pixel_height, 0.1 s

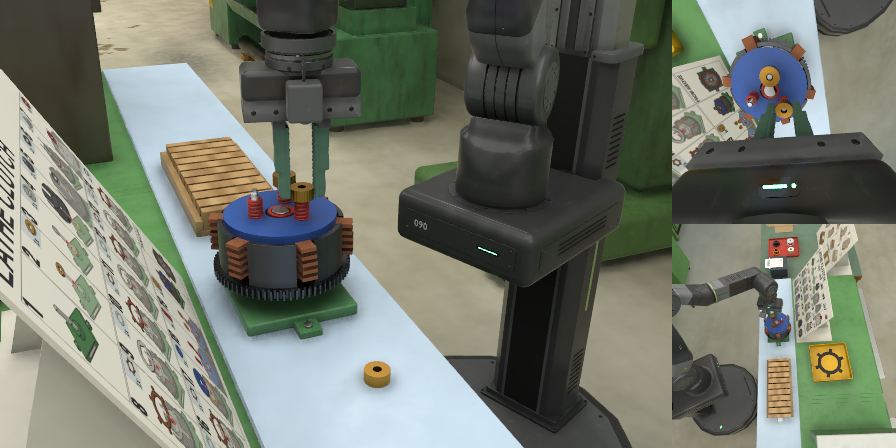R -34 285 690, 0 100 0, 99 0 16, 24. Base. Camera 429, 0 43 90, 100 0 0

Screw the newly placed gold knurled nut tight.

R301183143500546500510 B500500500
